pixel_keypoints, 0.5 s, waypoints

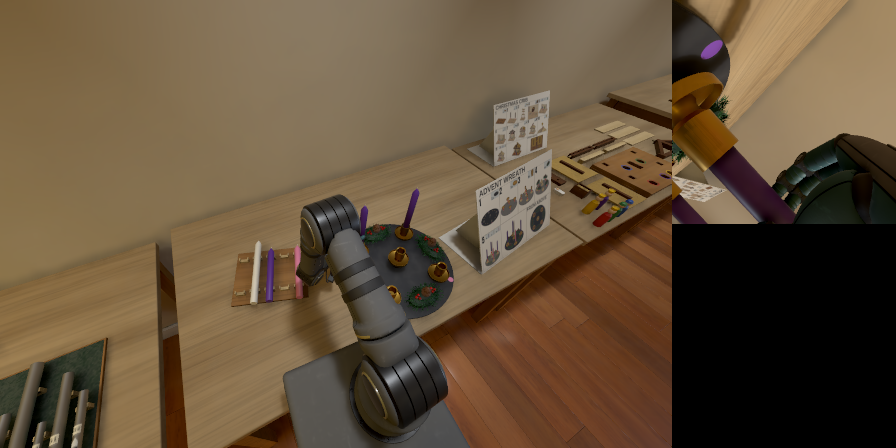R 81 33 834, 96 -19 18, -26 -70 66, 16, tips 13 26 104, 18 55 105, 4 55 105. Base. Head -22 48. Camera 766, 0 -67 -74

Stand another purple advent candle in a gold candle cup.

R488527507525520513523513501t500507498i499495499m500498499
